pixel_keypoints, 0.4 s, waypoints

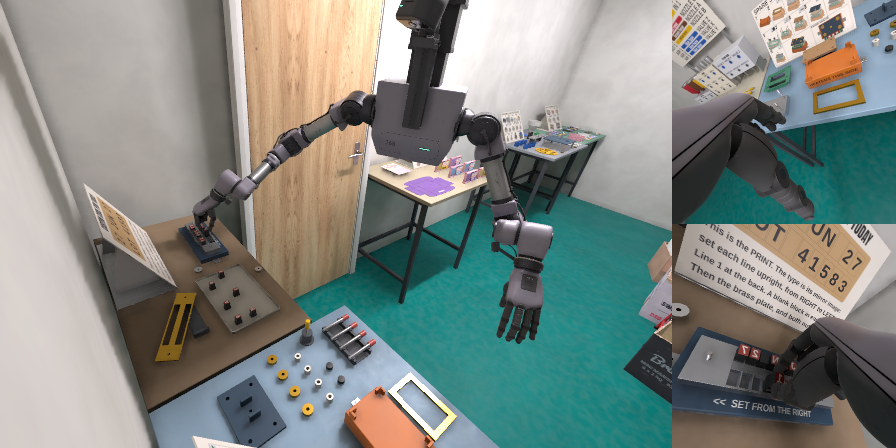R -529 18 1299, -9 86 50, -93 11 -35, 3, tips 14 33 124, 21 58 126, 5 45 62, -12 43 55, -28 40 51. L 435 245 828, -8 86 51, 38 -45 81, 96, tips 15 12 123, 26 -105 124, 5 -106 125, -16 -106 122, -40 -102 103. Base. Camera 795, 8 -86 -51

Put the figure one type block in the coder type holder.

R366467502371507500369507504t502510497i499491497m500500500r500500500l500500500 L683586500 B500500500
